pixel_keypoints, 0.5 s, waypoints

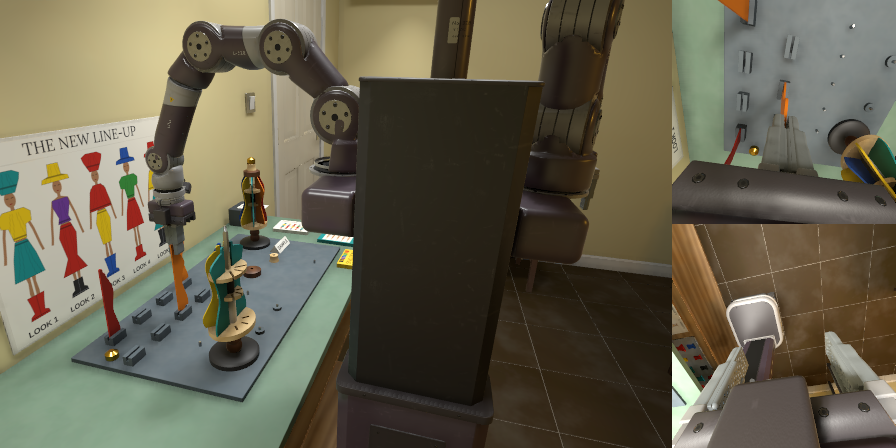R 525 -53 949, -2 94 35, 96 11 -24, 94. L -394 60 998, -2 93 35, 97 11 -23, 3. Base. Camera 621, 2 -94 -35

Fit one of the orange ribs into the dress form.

R732389500695461500748468500 L347412441354489440351487446
